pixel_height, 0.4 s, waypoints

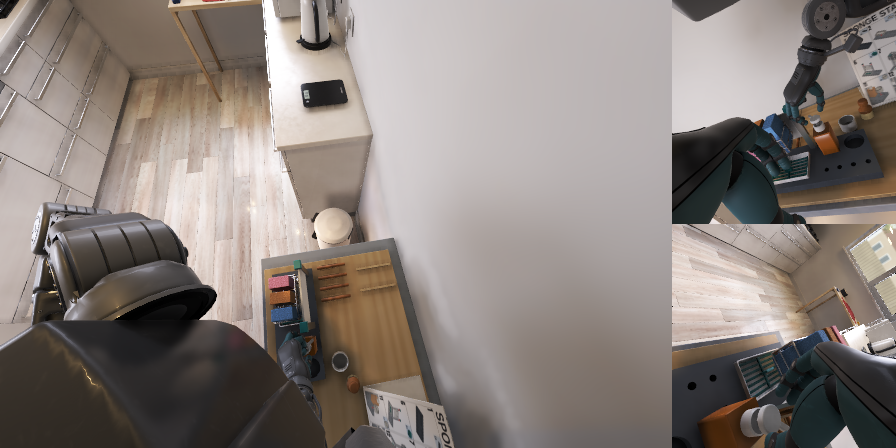R -93 715 -79, 26 95 18, -59 1 80, 39, tips 15 20 124, 24 74 125, 6 74 125, -10 40 64. L -343 644 -129, 20 98 5, -82 20 -53, 52, tips 15 -13 125, 23 -81 126, 7 -80 125, -10 -40 66. Base. Camera 888, 0 92 39, 100 0 0

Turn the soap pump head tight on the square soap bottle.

R302349175499406501501t501500501i500500500m500500500r500500502 L194376243500500500501m500501500r500500500 B500500500
